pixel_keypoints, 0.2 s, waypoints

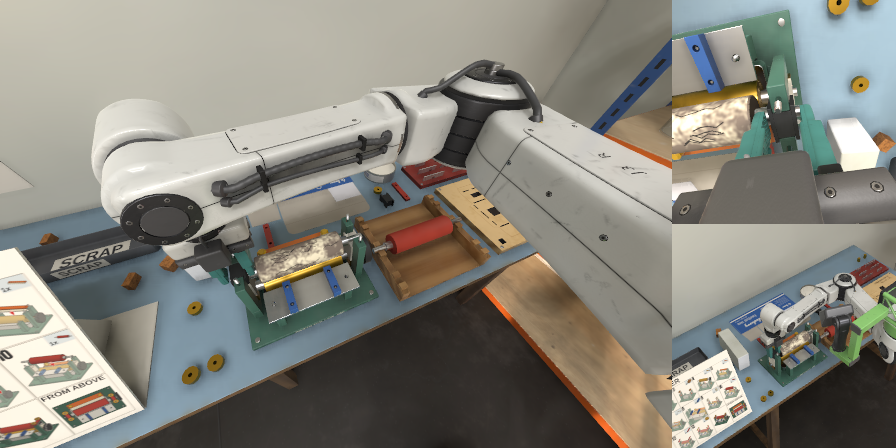R -169 77 379, 0 64 77, -92 30 -25, 32. Base. Head -25 50. Camera 479, 0 -64 -76

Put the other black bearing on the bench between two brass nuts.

R368499498405564489394570510 B500501500
